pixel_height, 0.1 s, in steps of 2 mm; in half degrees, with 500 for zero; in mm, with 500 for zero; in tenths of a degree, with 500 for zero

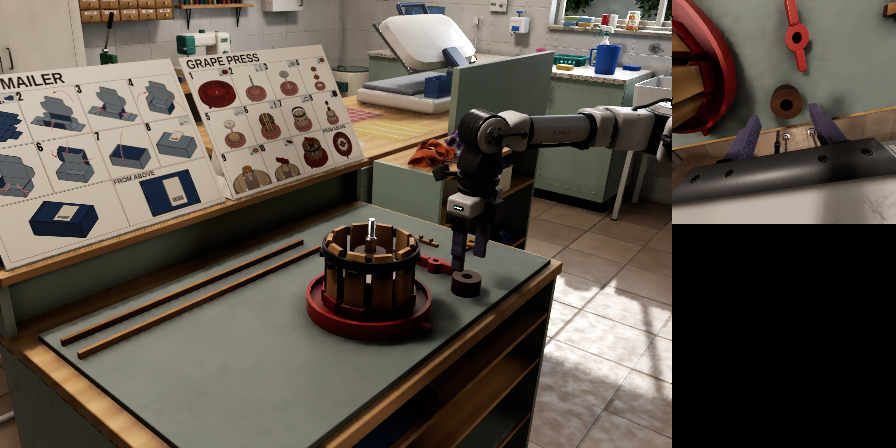R 241 450 969, -1 100 0, 65 0 76, 68. Base. Camera 1412, 1 37 93, 100 -2 0

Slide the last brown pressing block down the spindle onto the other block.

R468256480500500500500
